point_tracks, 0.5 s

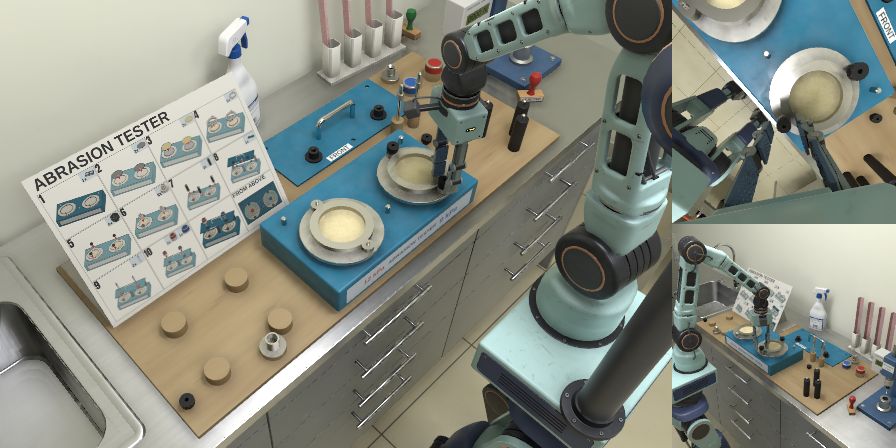R 208 -93 1205, 0 65 76, -36 -71 61, 40. Base. Camera 1002, 1 -65 -76
0: (453.4, 125.8, 1.114)
1: (451.6, 184.8, 1.187)
2: (437.0, 164.1, 1.223)
base: (0.000, 0.000, 0.000)

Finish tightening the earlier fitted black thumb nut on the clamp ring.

0: (453.4, 127.2, 1.117)
1: (448.6, 182.0, 1.196)
2: (439.5, 169.0, 1.219)
